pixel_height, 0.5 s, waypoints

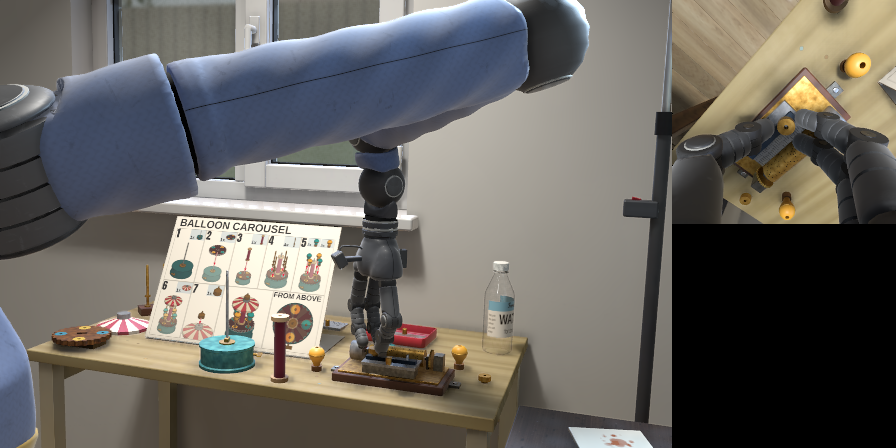R 76 370 1269, -1 100 1, -36 -1 93, 21, tips 0 -22 177, 15 21 178, -15 21 178. Camera 446, 0 14 99, 100 -2 0

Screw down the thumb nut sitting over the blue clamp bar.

R376337076501393499501t500500500i500500500m500500500
